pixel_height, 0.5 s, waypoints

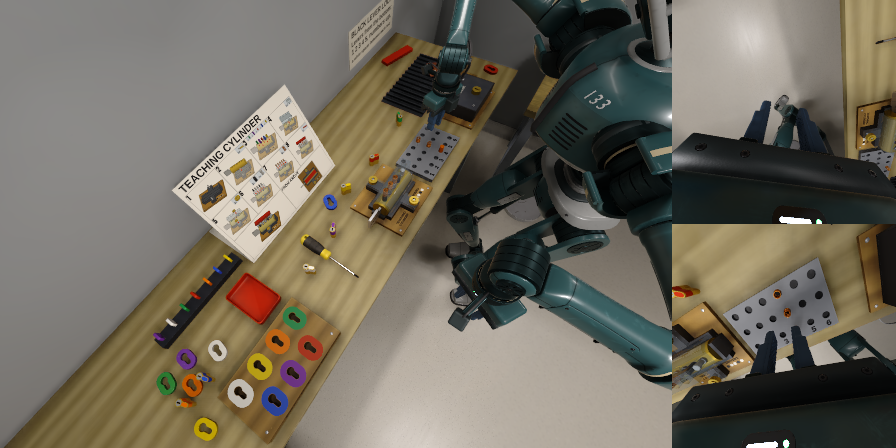R 255 701 710, 0 100 0, 76 0 65, 21. L 215 606 136, 0 100 0, -44 0 90, 36. Base. Camera 823, -6 88 47, 100 7 0

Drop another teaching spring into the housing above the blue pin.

R429141036500500500500 L467303216 B500500500
